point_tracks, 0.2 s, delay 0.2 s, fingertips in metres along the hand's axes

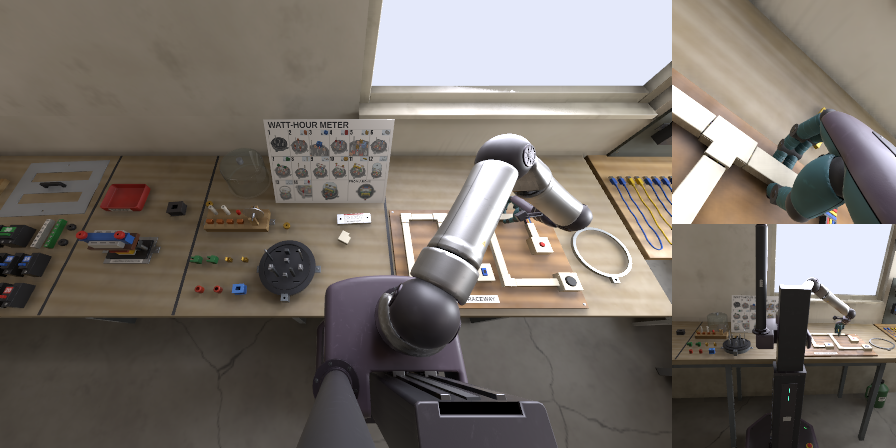R 615 -30 890, 0 44 90, -5 -90 44, 19, tips 14 27 124, 22 62 124, 7 61 125, -10 43 56, -22 42 51. Base. Head 0 63. Camera 1657, 0 -45 -89
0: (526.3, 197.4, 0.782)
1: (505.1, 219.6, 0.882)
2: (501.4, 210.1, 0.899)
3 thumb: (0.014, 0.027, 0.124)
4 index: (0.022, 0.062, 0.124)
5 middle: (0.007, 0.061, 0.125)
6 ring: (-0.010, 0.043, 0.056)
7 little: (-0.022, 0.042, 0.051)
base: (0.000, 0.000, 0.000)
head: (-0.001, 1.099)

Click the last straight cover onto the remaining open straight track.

0: (529.2, 192.7, 0.754)
1: (509.3, 220.9, 0.846)
2: (500.3, 201.9, 0.879)
3 thumb: (0.015, 0.009, 0.124)
4 index: (0.023, 0.082, 0.125)
5 middle: (0.007, 0.082, 0.125)
6 ring: (-0.010, 0.041, 0.061)
7 little: (-0.022, 0.040, 0.055)
head: (-0.001, 1.097)
